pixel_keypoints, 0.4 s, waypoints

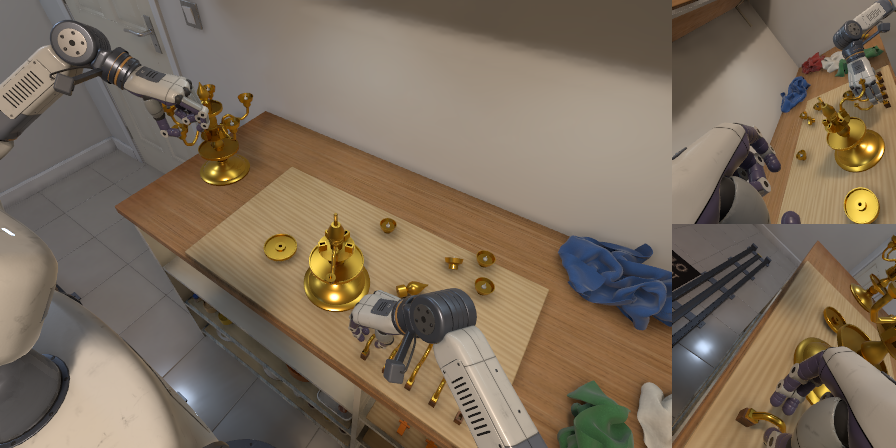R 67 221 711, 4 64 76, -81 -43 40, 19, tips 15 29 124, 23 63 125, 6 63 125, -10 40 66, -22 39 60. L -279 -173 714, 30 68 67, -94 10 33, 25, tips 17 -19 106, 17 -74 107, 6 -44 74, -10 -40 66, -21 -39 60. Base. Camera 1603, -1 -67 -74

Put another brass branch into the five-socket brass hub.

R536629512539676514528666506t500506500i500492500m500492500r500500500l500500500 L318279501348369499365364502t500500500i500500500m500500499r500500499l501500499 B500500500
